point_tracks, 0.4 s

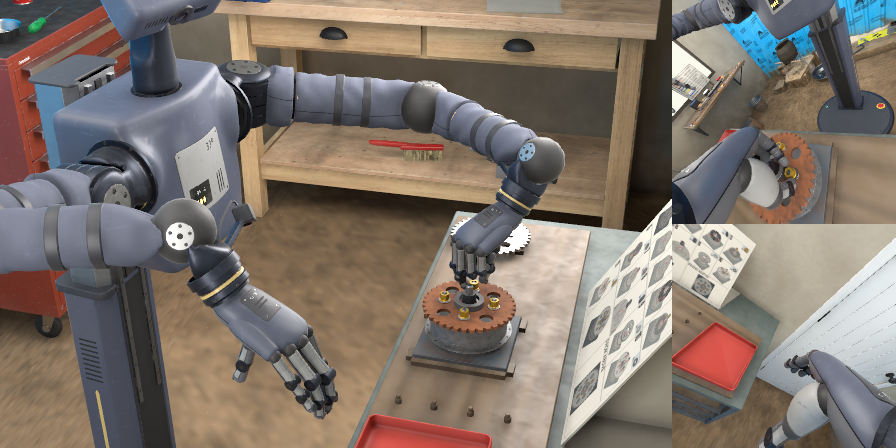R -62 190 1166, 4 88 48, 91 17 -38, 96, tips 15 -12 123, 21 106 124, 4 106 125, -13 107 122, -28 104 102. L 225 89 1608, 4 88 47, 92 -22 34, 9, tips 15 -30 124, 15 -64 125, 6 -44 74, -10 -40 66, -22 -39 60. Base. Camera 1826, -4 -88 -48
0: (276.2, 298.3, 1.108)
1: (239.9, 372.7, 1.188)
2: (327.3, 395.5, 1.143)
3: (0.015, -0.012, 0.123)
4: (0.021, 0.106, 0.124)
5: (0.004, 0.106, 0.125)
6: (-0.013, 0.107, 0.122)
7: (-0.028, 0.104, 0.102)
10: (475.4, 212.5, 1.551)
11: (480.9, 275.6, 1.613)
12: (465.4, 279.8, 1.603)
13: (0.015, -0.030, 0.124)
14: (0.015, -0.064, 0.125)
15: (0.006, -0.044, 0.074)
16: (-0.010, -0.040, 0.066)
17: (-0.022, -0.039, 0.060)
base: (0.000, 0.000, 0.000)

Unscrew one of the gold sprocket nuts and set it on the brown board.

0: (276.2, 298.7, 1.108)
1: (240.0, 372.9, 1.188)
2: (327.3, 395.8, 1.143)
10: (475.6, 213.5, 1.552)
11: (479.3, 276.9, 1.613)
12: (467.6, 280.2, 1.606)
13: (0.015, -0.034, 0.124)
14: (0.016, -0.057, 0.126)
15: (0.006, -0.043, 0.073)
16: (-0.010, -0.041, 0.065)
17: (-0.021, -0.039, 0.059)
